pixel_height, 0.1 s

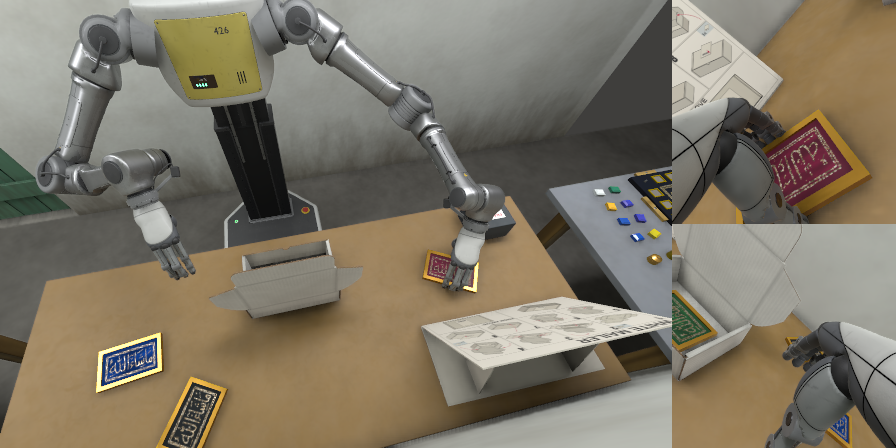R -388 715 386, 4 100 -8, 46 -9 -89, 104, tips 9 -11 133, 25 113 135, 7 113 135, -11 113 131. L 339 863 412, -1 100 -2, 30 2 95, 92, tips 10 1 134, 25 -107 135, 6 -108 135, -11 -108 132. Base. Camera 877, 0 83 55, 100 0 0

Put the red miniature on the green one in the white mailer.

R182251163t500500499i500500501r500501500 L450266023500500500485t501469499i499517502m500510500r500505501 B500500500
